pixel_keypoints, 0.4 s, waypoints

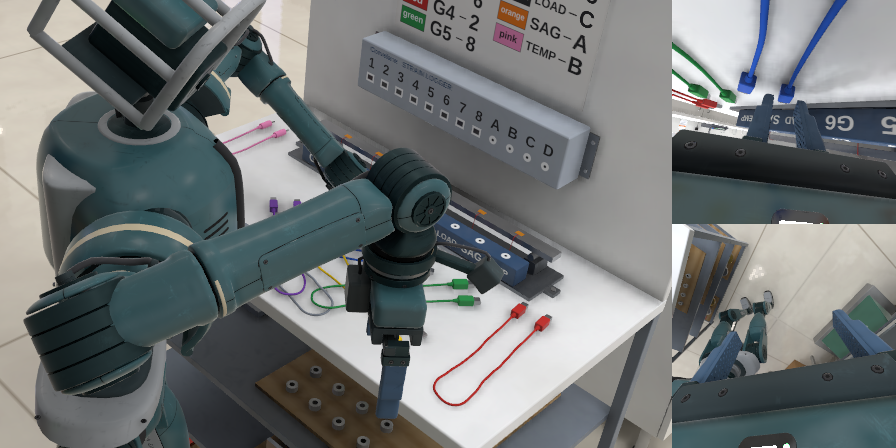R 47 141 1005, -9 82 56, 5 57 -82, 110. L 154 40 1851, 65 63 42, 1 -56 83, 26. Base. Camera 1090, 8 -82 -56

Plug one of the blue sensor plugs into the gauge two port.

R559567500 L539477504579527504581548504 B500500500
